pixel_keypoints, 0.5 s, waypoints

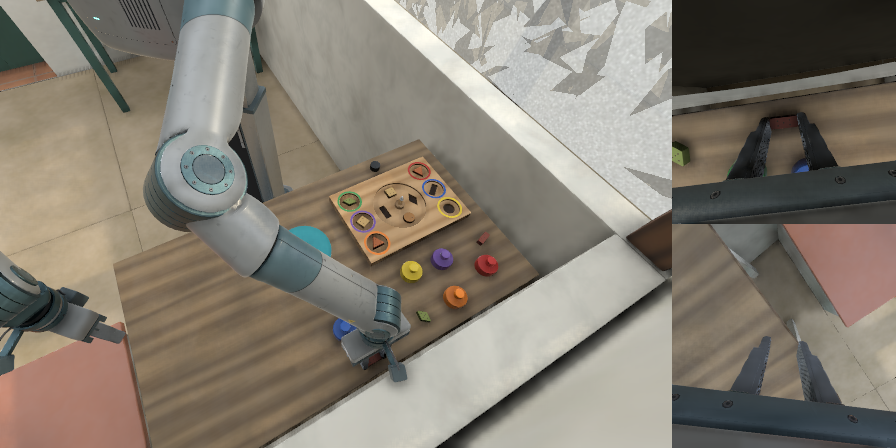R -476 227 666, -3 50 87, -96 -26 11, 38. L 84 305 730, 5 62 78, -88 39 -26, 39. Base. Camera 804, 3 -50 -87

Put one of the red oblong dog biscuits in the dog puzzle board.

R232640500284667500260655500 L544631473529669480550660471 B500500500
